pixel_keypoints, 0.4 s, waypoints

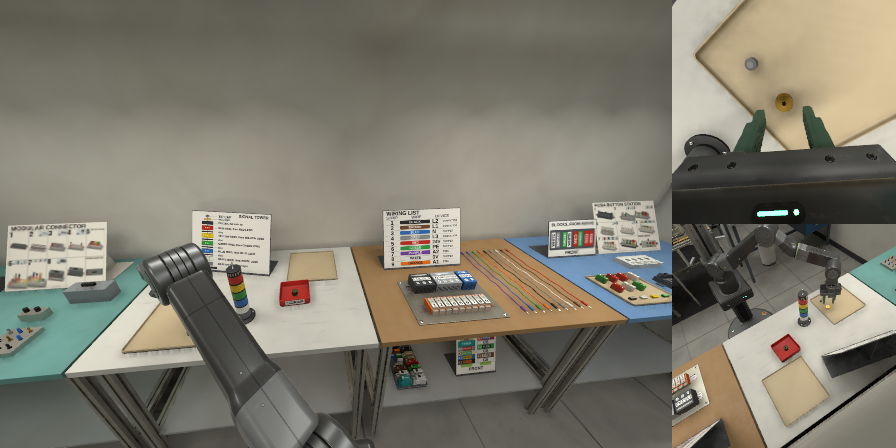R -546 323 860, 0 90 43, -89 -19 40, 44. Camera 1528, 0 -90 -44

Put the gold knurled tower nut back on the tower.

R353601524
